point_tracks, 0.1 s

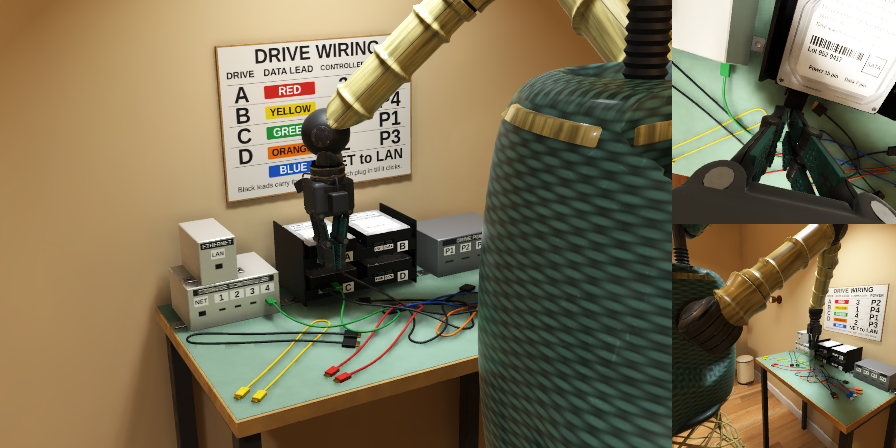R -8 60 1489, 4 96 27, 90 -16 41, 8. Base. Camera 619, -3 -95 -30
0: (327.7, 192.4, 1.456)
1: (323.8, 256.8, 1.483)
2: (337.6, 254.1, 1.494)
base: (0.000, 0.000, 0.000)

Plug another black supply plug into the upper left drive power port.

0: (326.6, 191.9, 1.465)
1: (321.7, 255.5, 1.494)
2: (335.7, 252.8, 1.506)
